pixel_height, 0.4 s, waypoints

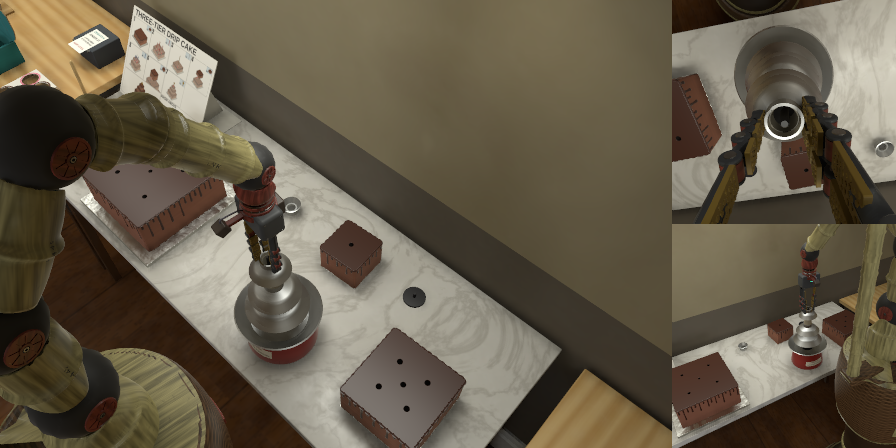R -156 1012 672, 0 100 0, -62 0 78, 37. Base. Camera 1356, -1 80 60, 100 2 0

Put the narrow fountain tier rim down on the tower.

R268259334500500500490 B500500500
